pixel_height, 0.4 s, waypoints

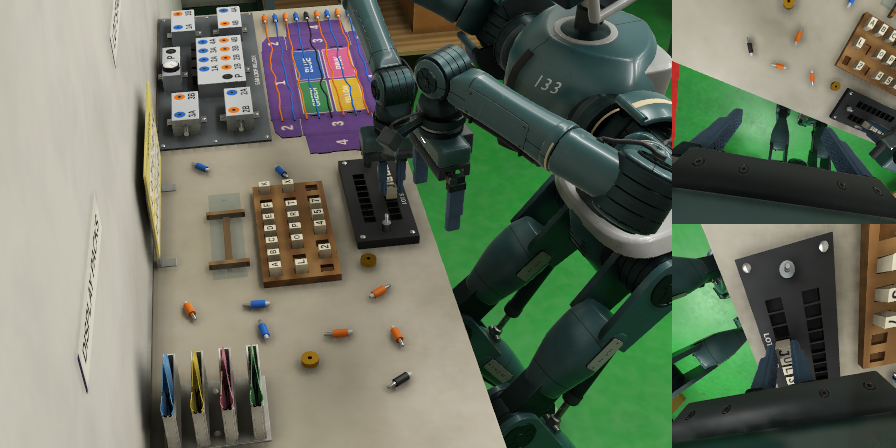R 83 1037 1410, 0 100 0, -99 0 -13, 19. L 131 844 1117, 0 100 0, -31 0 95, 110. Base. Camera 1083, -1 62 78, 100 2 0

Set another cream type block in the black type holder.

R390188038500500500481 B500500500
